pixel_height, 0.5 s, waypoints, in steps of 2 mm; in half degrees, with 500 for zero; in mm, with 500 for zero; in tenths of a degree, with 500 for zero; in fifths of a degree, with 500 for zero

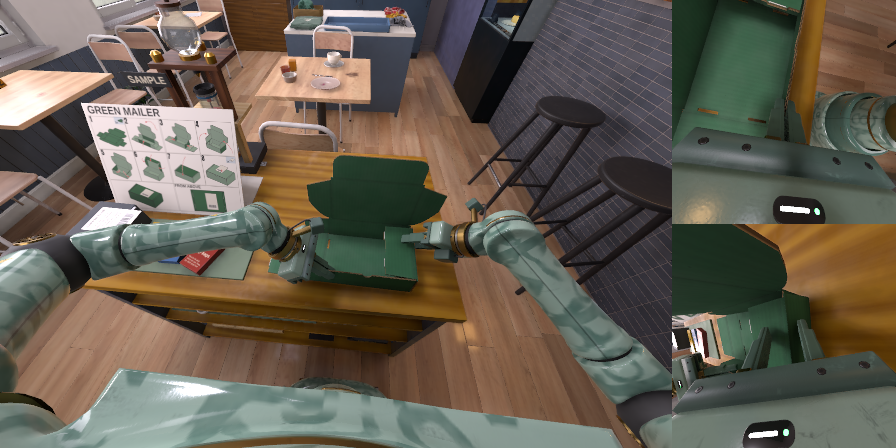R 193 473 304, -48 76 44, 84 54 -1, 38. L -17 489 229, 63 77 -8, -12 -1 -99, 3. Base. Head 6 53. Camera 1347, 0 80 61, 100 0 0

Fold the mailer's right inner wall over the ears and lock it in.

R411244435508515471493 L328271428500498500497
